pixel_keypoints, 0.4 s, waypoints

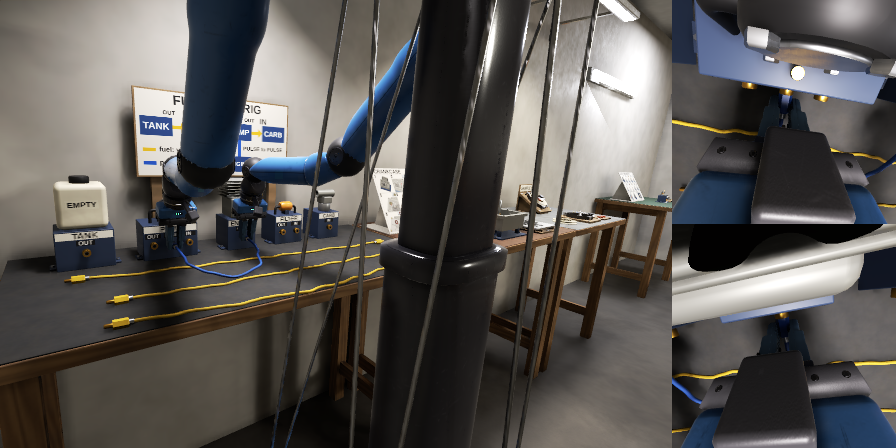R -287 37 1151, -23 87 43, 80 -9 60, 17. L -458 54 1022, -24 87 42, 80 -7 60, 17. Base. Camera 1206, 6 -98 -21

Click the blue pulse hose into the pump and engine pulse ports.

R413465505406516510412515501 L341471504342526500335527510 B501500500
